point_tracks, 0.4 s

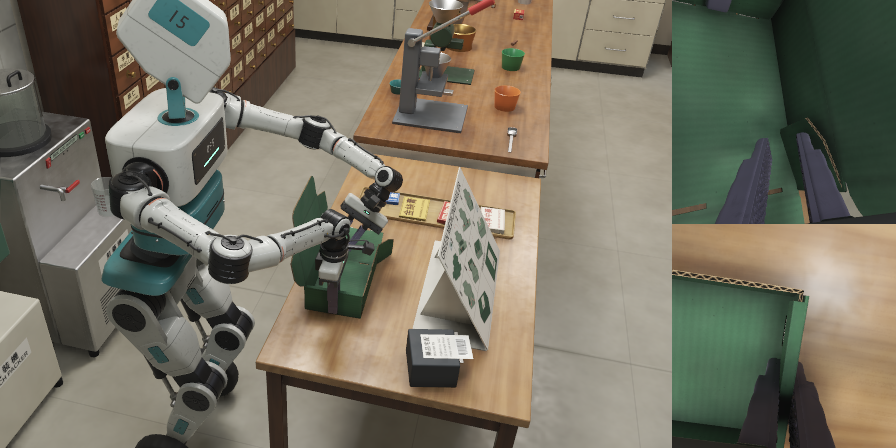R -6 213 1797, -1 82 57, -23 56 -80, 9. L -3 84 1938, -57 80 17, -82 -56 -14, 26. Base. Camera 2033, 2 -82 -58
0: (333.0, 269.0, 1.728)
1: (334.0, 301.6, 1.808)
2: (331.5, 308.8, 1.785)
10: (358.7, 218.8, 1.918)
11: (327.2, 248.7, 1.935)
12: (340.6, 257.6, 1.941)
base: (0.000, 0.000, 0.000)

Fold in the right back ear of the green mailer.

0: (333.1, 271.4, 1.733)
1: (333.1, 304.7, 1.810)
2: (331.2, 309.7, 1.794)
10: (377.0, 192.2, 1.903)
11: (350.9, 224.8, 1.949)
12: (368.5, 233.8, 1.941)
